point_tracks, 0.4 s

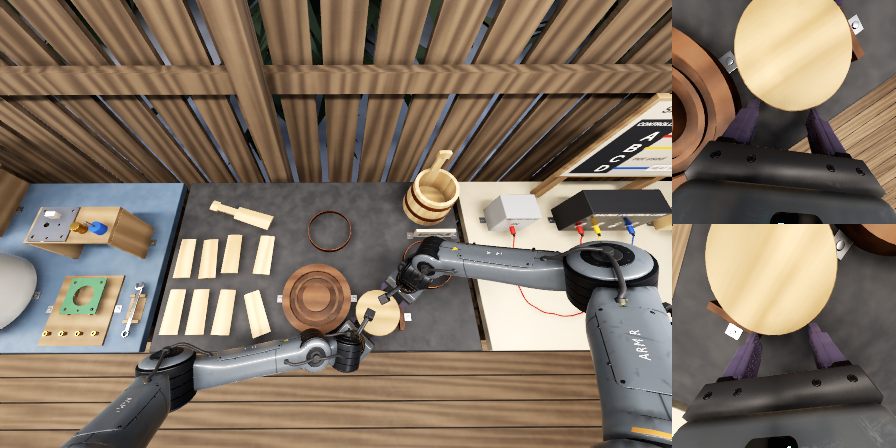R 187 227 857, -10 49 86, -70 -65 29, 66. L 77 330 817, 26 15 95, 71 65 -29, 67. Base. Head 0 66. Camera 1714, 0 -41 -91
0: (405.2, 282.1, 0.753)
1: (403.4, 303.2, 0.844)
2: (382.8, 283.8, 0.869)
10: (352.2, 340.8, 0.703)
11: (370.5, 341.0, 0.805)
12: (349.9, 319.5, 0.830)
base: (0.000, 0.000, 0.000)
head: (-0.001, 1.152)

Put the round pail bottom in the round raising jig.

0: (404.2, 283.1, 0.750)
1: (402.2, 304.6, 0.840)
2: (381.5, 285.3, 0.865)
10: (353.6, 338.9, 0.701)
11: (371.9, 339.0, 0.803)
12: (351.3, 317.7, 0.828)
